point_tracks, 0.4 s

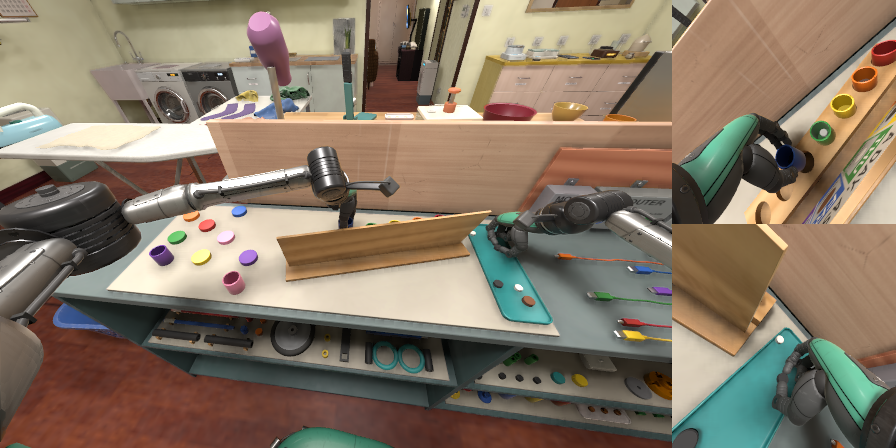R 416 64 575, 4 79 61, -13 -61 79, 5, tips 18 32 106, 19 60 108, 6 45 63, -10 42 56, -22 41 51. L 26 -6 560, 2 73 68, -21 67 -71, 31, tips 15 -23 124, 24 -69 126, 6 -70 125, -10 -43 56, -22 -42 51. Base. Head 12 34. Camera 464, -3 -73 -68
0: (518.6, 209.4, 0.501)
1: (500.5, 251.4, 0.565)
2: (493.8, 244.7, 0.585)
3: (0.018, 0.032, 0.106)
4: (0.019, 0.060, 0.108)
5: (0.006, 0.045, 0.063)
6: (-0.010, 0.042, 0.056)
7: (-0.022, 0.041, 0.051)
10: (345.7, 178.9, 0.477)
11: (343.4, 227.5, 0.541)
12: (347.0, 213.8, 0.578)
13: (0.015, -0.023, 0.124)
14: (0.024, -0.069, 0.126)
15: (0.006, -0.070, 0.125)
16: (-0.010, -0.043, 0.056)
17: (-0.022, -0.042, 0.051)
base: (0.000, 0.000, 0.000)
head: (0.202, 0.586)

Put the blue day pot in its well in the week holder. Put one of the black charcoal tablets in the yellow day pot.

0: (518.5, 209.6, 0.502)
1: (499.8, 250.8, 0.568)
2: (494.3, 245.4, 0.583)
3: (0.019, 0.038, 0.104)
4: (0.019, 0.054, 0.105)
7: (-0.021, 0.041, 0.051)
10: (355.4, 183.4, 0.478)
11: (347.0, 228.5, 0.549)
12: (349.5, 218.5, 0.575)
13: (0.016, -0.036, 0.121)
14: (0.023, -0.061, 0.124)
15: (0.006, -0.065, 0.123)
17: (-0.022, -0.042, 0.050)
